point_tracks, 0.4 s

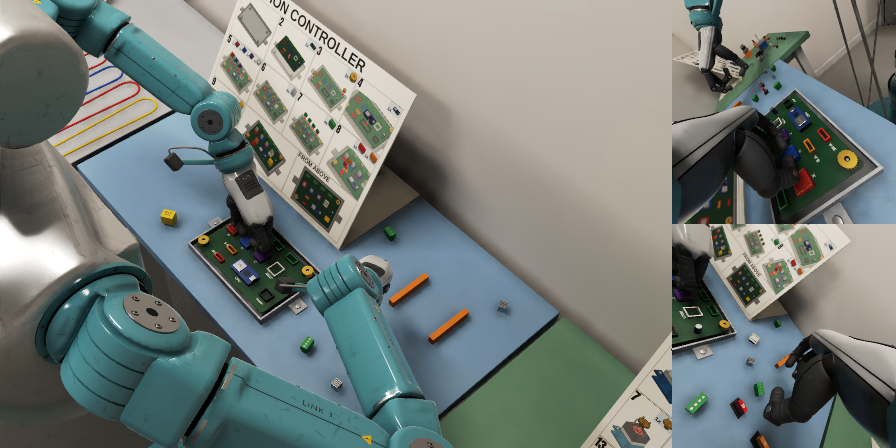R 43 126 1231, -1 63 78, 49 -68 55, 22, tips 17 21 107, 16 73 108, 7 43 74. L -142 28 1380, -7 65 76, -66 -60 46, 4, tips 18 -32 107, 19 -58 108, 6 -45 63. Base. Camera 1917, 1 -63 -78
0: (367.5, 260.0, 1.137)
1: (357.2, 318.2, 1.219)
2: (370.5, 297.3, 1.242)
3: (0.017, 0.021, 0.107)
4: (0.016, 0.073, 0.108)
5: (0.007, 0.043, 0.074)
10: (249.1, 191.0, 1.289)
11: (245.6, 235.4, 1.385)
12: (254.3, 244.2, 1.374)
13: (0.018, -0.032, 0.107)
14: (0.019, -0.058, 0.108)
15: (0.006, -0.045, 0.063)
base: (0.000, 0.000, 0.000)

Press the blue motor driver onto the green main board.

0: (357.0, 231.7, 1.205)
1: (349.7, 288.1, 1.288)
2: (361.0, 267.9, 1.311)
3: (0.016, 0.020, 0.107)
10: (247.9, 196.2, 1.298)
11: (245.2, 240.6, 1.394)
12: (252.4, 247.9, 1.385)
13: (0.018, -0.039, 0.104)
14: (0.020, -0.050, 0.104)
